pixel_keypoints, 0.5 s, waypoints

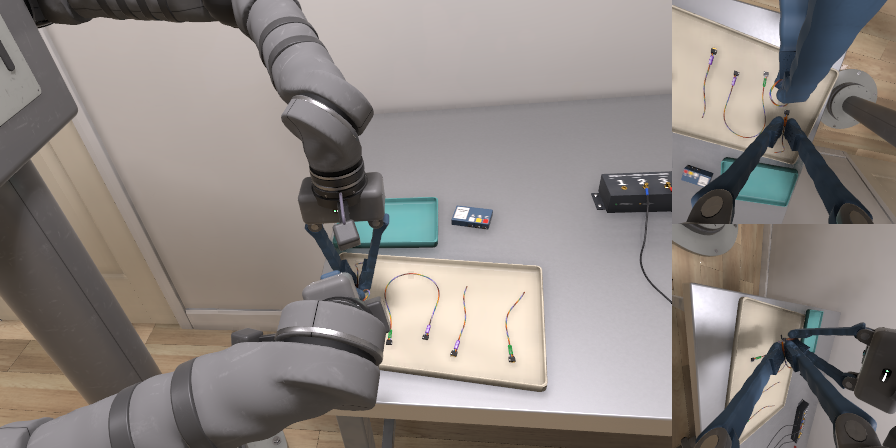R 21 102 635, 11 0 99, -31 -95 4, 1. L 29 77 702, 15 78 61, -98 6 17, 3. Camera 548, -15 -77 -61

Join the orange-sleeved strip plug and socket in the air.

R490626471526617466516602471 L510455483515562485528561486
